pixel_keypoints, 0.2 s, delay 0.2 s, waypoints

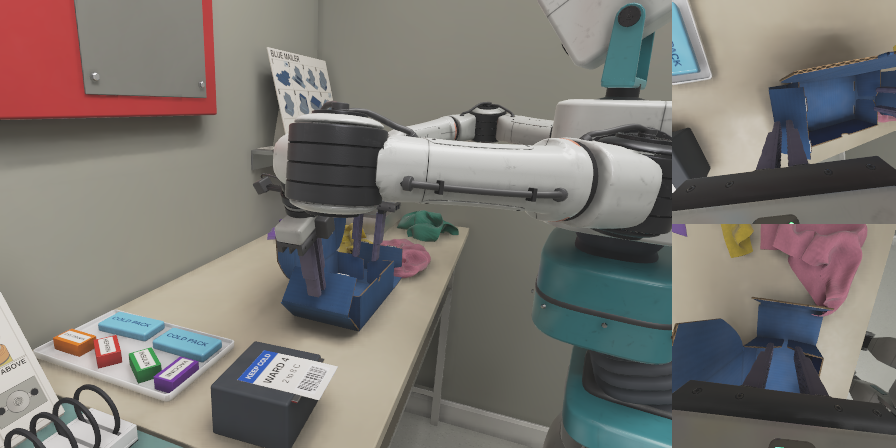R 72 71 1062, -8 96 28, 91 19 -38, 38. L -36 115 815, 9 85 52, 40 -51 76, 10. Base. Camera 429, 3 -96 -27

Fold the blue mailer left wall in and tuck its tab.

R534479504518546505542555502 L478505537491572542479598518 B500500500
